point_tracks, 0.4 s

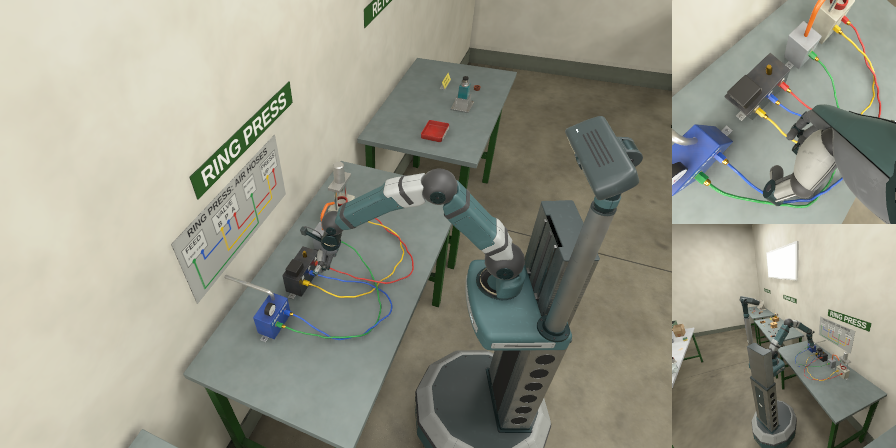R -60 173 1685, -35 92 18, 29 -8 95, 30, tips 16 16 107, 16 78 107, 7 44 74. Base. Camera 1473, -7 -72 -70
0: (329.5, 241.5, 1.663)
1: (314.9, 275.1, 1.661)
2: (319.6, 272.5, 1.708)
3: (0.016, 0.016, 0.107)
4: (0.016, 0.078, 0.107)
5: (0.007, 0.044, 0.074)
base: (0.000, 0.000, 0.000)

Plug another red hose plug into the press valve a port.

done
